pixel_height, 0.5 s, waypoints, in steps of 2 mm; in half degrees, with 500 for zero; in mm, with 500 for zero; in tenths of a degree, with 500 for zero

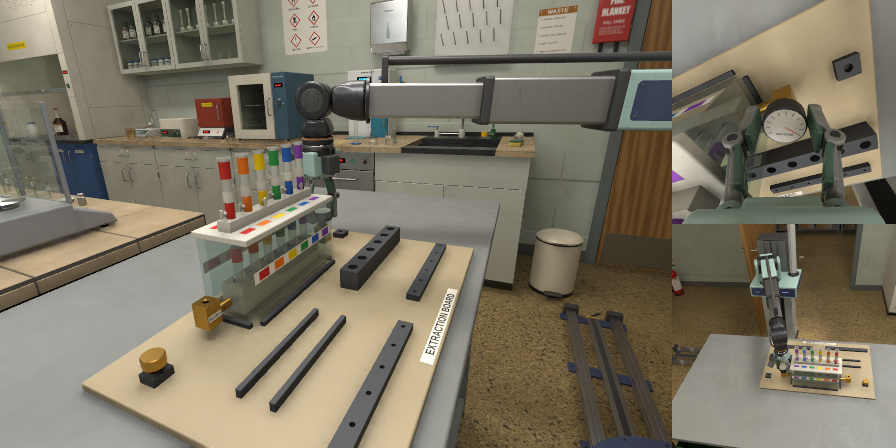R -40 228 739, 0 100 0, 73 0 68, 49. Base. Camera 1193, -1 32 95, 100 3 0

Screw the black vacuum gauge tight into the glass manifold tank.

R320213482500346500500 B500500500
